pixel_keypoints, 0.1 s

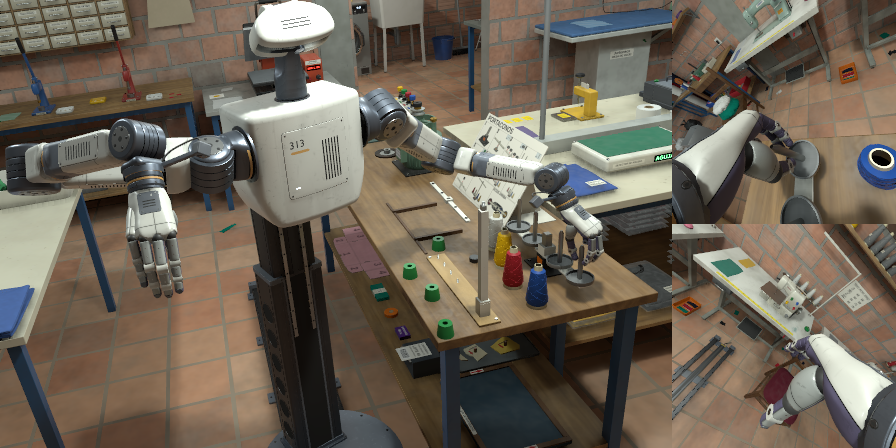R -270 77 1046, 9 89 44, 27 40 -88, 96, tips 15 -12 123, 21 106 124, 4 106 125, -13 107 122, -28 104 102. L 636 88 1636, 10 89 44, -67 -27 69, 17, tips 15 -31 125, 24 -62 126, 6 -63 125, -10 -40 65, -22 -39 59. Base. Camera 976, -10 -89 -44

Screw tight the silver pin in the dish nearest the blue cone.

R322469500t500500500 L746488500734548497752551502t500500500i499500500m500500500r500500501l501500500 B500500500
